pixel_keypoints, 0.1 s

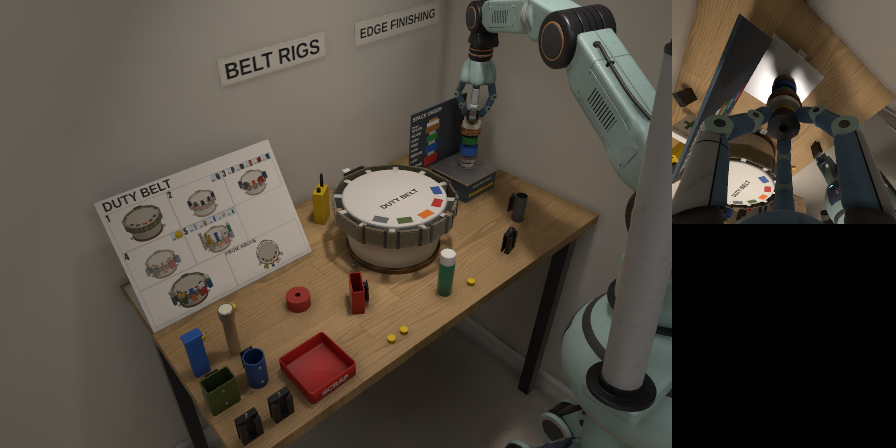R 369 -299 1391, 4 80 59, 70 40 -59, 32, tips 0 -25 147, 21 12 147, -21 12 147. Camera 832, -4 -81 -59

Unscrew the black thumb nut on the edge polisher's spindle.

R641268500629330497640336504t500513495i484491492m516491492
